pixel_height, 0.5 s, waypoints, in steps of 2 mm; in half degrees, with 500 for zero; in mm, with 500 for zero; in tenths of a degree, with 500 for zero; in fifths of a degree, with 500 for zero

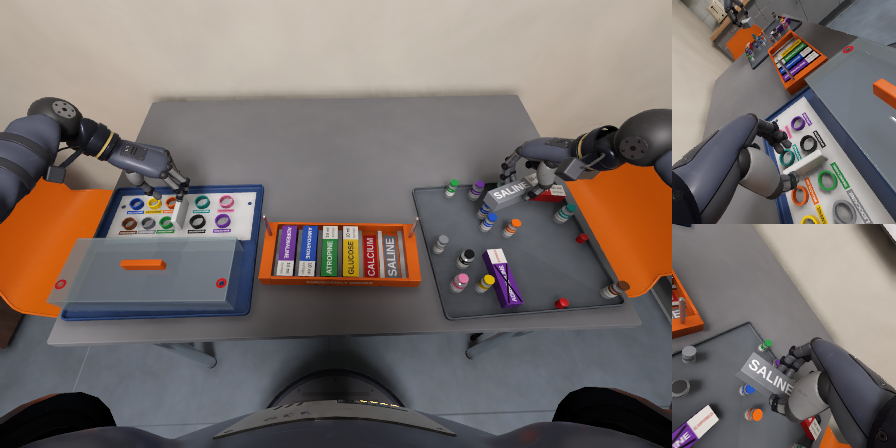R 364 485 394, 5 100 -3, -43 5 90, 29, tips 15 25 124, 24 69 125, 6 68 125, -9 41 57, -21 40 52. L -374 553 426, 0 100 0, -100 0 -4, 34, tips 15 -23 124, 24 -71 125, 7 -71 125, -10 -40 66, -21 -39 59. Base. Head -1 58. Camera 1375, 0 85 53, 100 0 0

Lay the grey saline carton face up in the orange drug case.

R490185465495458495486t501512497i499495499m499492497r500500500l500502498 L167194411500500500499t500500500i500500500m500500500r501500500l500500501 B500500500 E500500
